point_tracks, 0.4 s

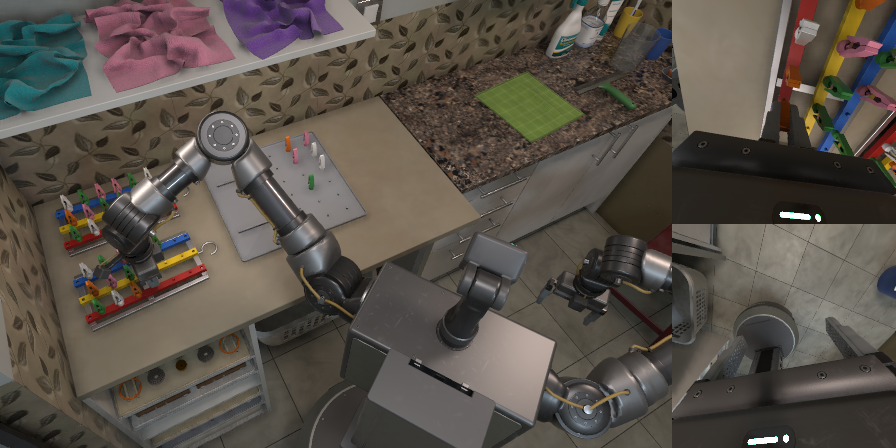R 579 217 1232, -6 58 81, 88 41 -23, 110. L -443 133 1170, -5 58 81, -52 -71 47, 11. Base. Camera 1977, 6 -58 -81
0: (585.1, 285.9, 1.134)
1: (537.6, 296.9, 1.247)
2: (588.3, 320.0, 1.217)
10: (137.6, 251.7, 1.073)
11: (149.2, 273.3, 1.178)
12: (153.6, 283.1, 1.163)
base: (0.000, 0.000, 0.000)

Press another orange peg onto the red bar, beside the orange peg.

0: (584.9, 285.8, 1.135)
1: (537.5, 296.8, 1.247)
2: (588.2, 319.9, 1.217)
10: (139.4, 254.8, 1.085)
11: (151.4, 277.6, 1.188)
12: (154.2, 283.9, 1.178)
base: (0.000, 0.000, 0.001)
